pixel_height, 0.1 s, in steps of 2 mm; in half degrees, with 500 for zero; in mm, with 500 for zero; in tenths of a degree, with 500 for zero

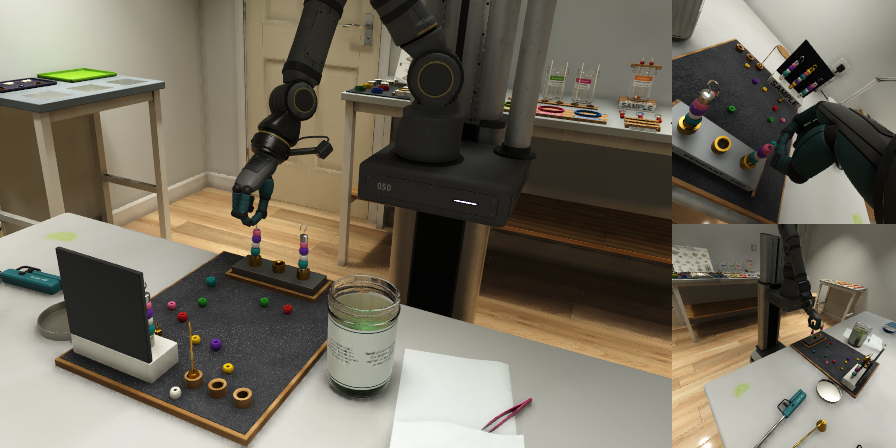R -120 360 810, -5 100 -7, -55 -9 -83, 0, tips 15 34 90, 17 42 91, 6 37 58. Base. Camera 1201, 2 40 92, 100 -4 0

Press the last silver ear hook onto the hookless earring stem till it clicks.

R251219426500500500501t500502499i500498499m500500500 B500500500
